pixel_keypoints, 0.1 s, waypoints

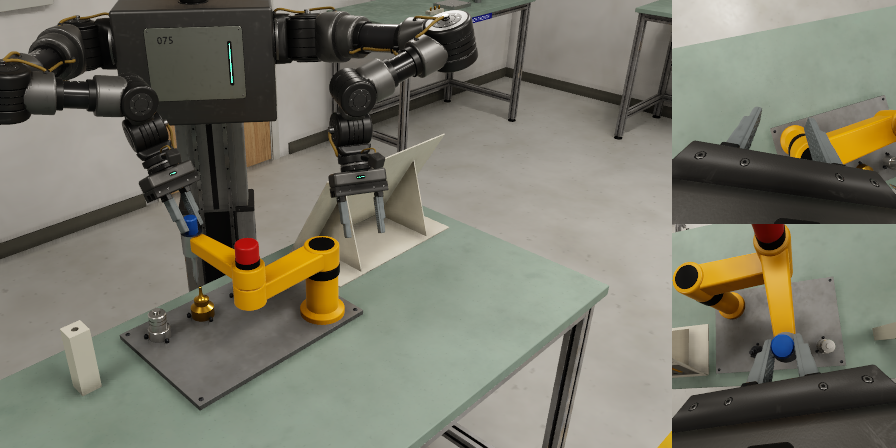R -300 -1 1444, 41 90 10, -64 37 -67, 27. L 58 11 1435, 13 99 3, -96 14 -25, 61. Base. Camera 1824, 0 -88 -48

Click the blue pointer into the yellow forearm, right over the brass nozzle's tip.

R332418504363492502349502507 L518420500508511500546503500 B500500500
